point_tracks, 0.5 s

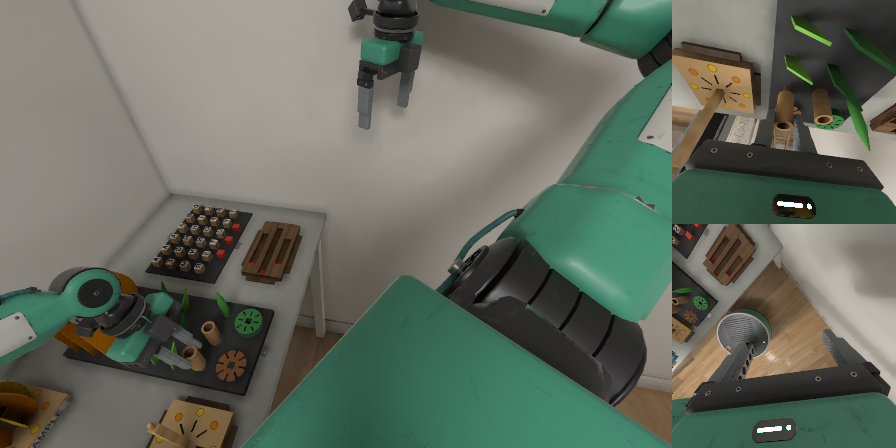R 91 -212 563, 0 70 71, 67 -52 52, 110. L -274 241 563, 45 69 58, 18 -70 69, 26. Base. Camera 655, 0 -70 -71
0: (392.7, 35.4, 0.477)
1: (362.0, 121.4, 0.529)
2: (403.4, 98.3, 0.596)
10: (134.5, 320.3, 0.494)
11: (194.1, 340.5, 0.579)
12: (181.2, 365.3, 0.547)
base: (0.000, 0.000, 0.000)

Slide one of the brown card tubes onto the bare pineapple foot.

0: (392.9, 35.6, 0.477)
1: (362.2, 121.5, 0.529)
2: (403.5, 98.4, 0.596)
10: (82.0, 306.8, 0.386)
11: (164.4, 334.6, 0.470)
12: (146.9, 363.8, 0.440)
base: (0.000, 0.000, -0.001)
